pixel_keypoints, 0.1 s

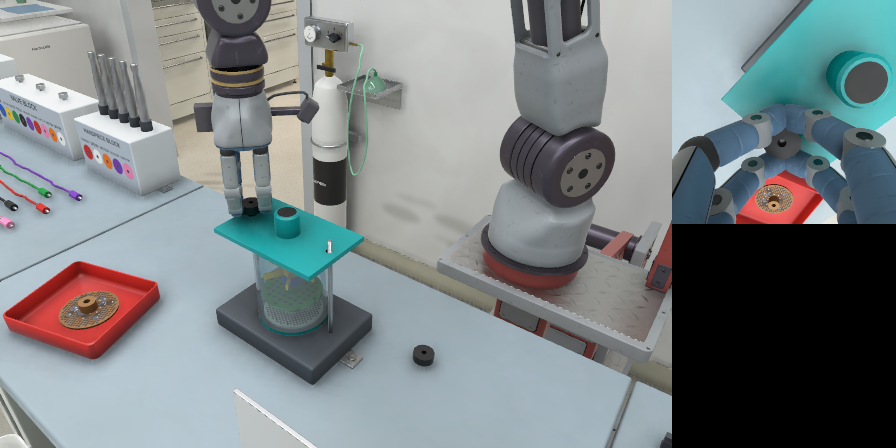R -111 -27 664, 0 84 54, 15 53 -84, 0, tips 19 -2 144, 18 3 145, -18 6 145, -18 -4 146. Base. Camera 511, 0 -85 -53

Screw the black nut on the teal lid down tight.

R405335499418461499410472500t499516490i500473482m500471482r500529481 B500500500
